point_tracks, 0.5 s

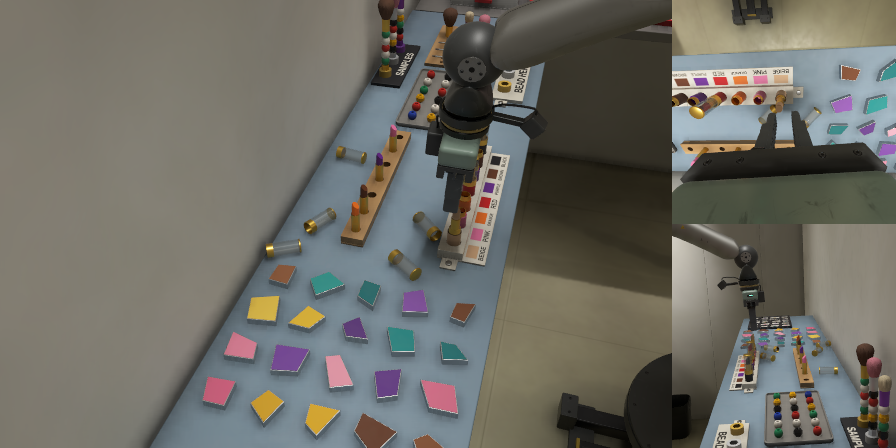R 166 -38 942, 0 73 68, -27 65 -71, 21. Base. Camera 689, -3 -77 -64
0: (462.9, 126.0, 0.860)
1: (453.8, 187.3, 0.956)
2: (449.7, 205.3, 0.927)
base: (0.000, 0.000, 0.000)

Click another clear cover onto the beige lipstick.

0: (454.6, 153.1, 0.846)
1: (424.4, 202.9, 0.949)
2: (444.2, 221.6, 0.931)
